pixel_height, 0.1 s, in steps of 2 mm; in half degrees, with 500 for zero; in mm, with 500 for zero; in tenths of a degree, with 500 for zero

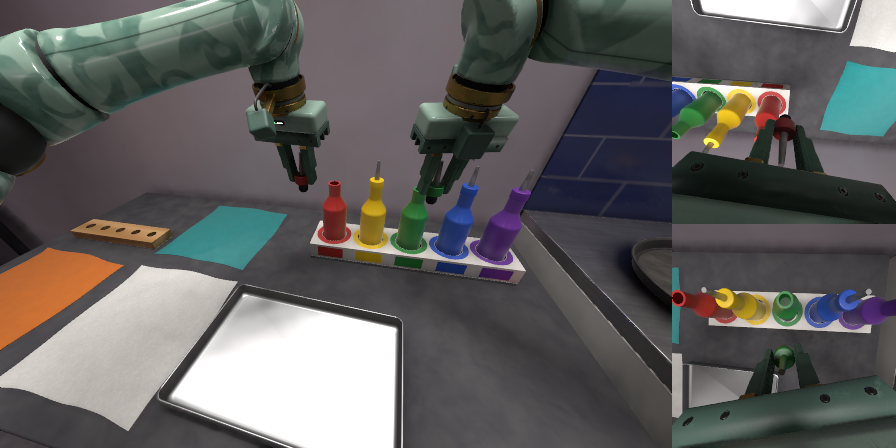R 162 156 340, -2 97 26, 100 0 7, 27. L -61 157 386, 10 96 25, -93 0 36, 27. Base. Camera 1234, 0 57 82, 100 0 0

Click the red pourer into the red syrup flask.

R433184539500500500473 L302173539500500500473 B500500500
